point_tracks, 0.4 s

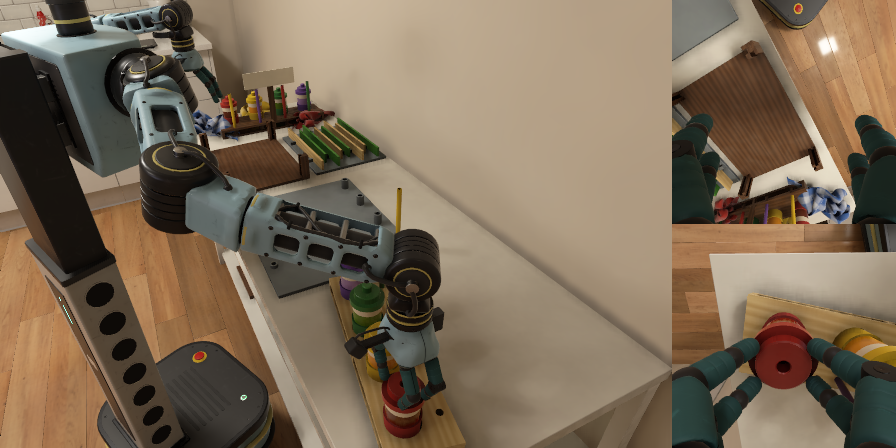R 101 233 677, 4 83 55, -42 -49 77, 38, tips 19 -27 131, 19 27 131, -19 27 131, -19 -28 131. L -409 -371 1335, 5 80 59, -100 0 9, 112, tips 19 66 131, 19 -66 131, -19 -66 131, -19 66 131. Base. Camera 707, -5 -83 -55
0: (407.6, 322.9, 0.611)
1: (414.5, 396.1, 0.655)
2: (393.6, 366.5, 0.699)
3: (0.019, -0.027, 0.131)
4: (0.019, 0.027, 0.131)
5: (-0.019, 0.027, 0.131)
6: (-0.019, -0.028, 0.131)
10: (184.5, 53.2, 1.264)
11: (172.6, 95.9, 1.341)
12: (216.5, 95.0, 1.329)
13: (0.019, 0.066, 0.131)
14: (0.019, -0.066, 0.131)
15: (-0.019, -0.066, 0.131)
16: (-0.019, 0.066, 0.131)
base: (0.000, 0.000, 0.000)

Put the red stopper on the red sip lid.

0: (407.1, 308.5, 0.604)
1: (415.8, 385.7, 0.644)
2: (391.7, 352.5, 0.695)
3: (0.018, -0.031, 0.131)
4: (0.019, 0.031, 0.131)
5: (-0.019, 0.031, 0.131)
6: (-0.019, -0.031, 0.131)
10: (184.6, 53.2, 1.264)
11: (172.7, 95.9, 1.341)
12: (216.6, 95.0, 1.330)
